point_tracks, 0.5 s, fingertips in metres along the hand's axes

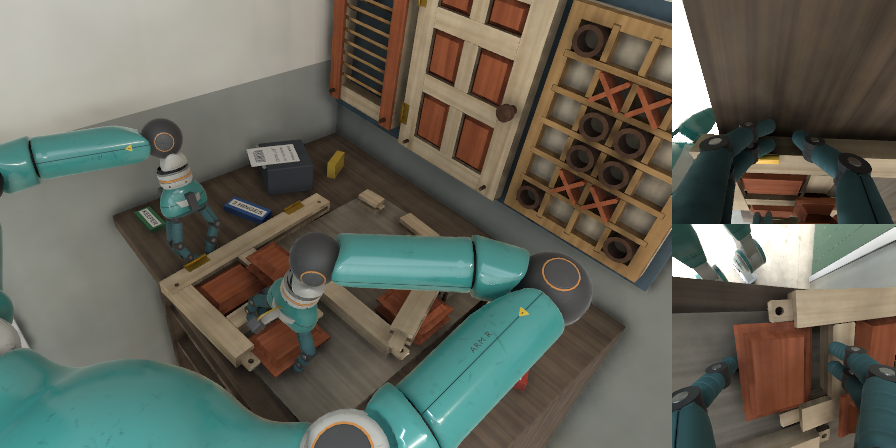R -97 189 848, -30 61 73, -65 -69 31, 98, tips 0 -59 145, 12 56 147, -12 56 147. L -268 53 1010, 18 88 44, 70 -43 57, 18, tips 0 18 146, 12 -17 147, -12 -17 147. Base. Camera 742, 6 -76 -65
0: (294.2, 300.6, 0.760)
1: (299.0, 364.0, 0.830)
2: (255.4, 310.2, 0.866)
3 thumb: (0.000, -0.059, 0.145)
4 index: (0.012, 0.056, 0.147)
5 middle: (-0.012, 0.056, 0.147)
10: (181.1, 195.2, 0.958)
11: (208.3, 245.4, 1.021)
12: (192.0, 254.2, 1.000)
13 thumb: (0.000, 0.018, 0.146)
14 index: (0.012, -0.017, 0.147)
15 middle: (-0.012, -0.017, 0.147)
base: (0.000, 0.000, 0.000)

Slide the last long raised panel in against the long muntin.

0: (283.0, 290.5, 0.779)
1: (278.6, 359.8, 0.834)
2: (238.9, 305.5, 0.874)
3 thumb: (0.000, -0.057, 0.145)
4 index: (0.012, 0.057, 0.147)
5 middle: (-0.012, 0.057, 0.147)
10: (181.3, 195.4, 0.958)
11: (208.3, 245.6, 1.021)
12: (192.2, 254.3, 1.000)
13 thumb: (0.000, 0.018, 0.145)
14 index: (0.012, -0.018, 0.147)
15 middle: (-0.012, -0.017, 0.146)
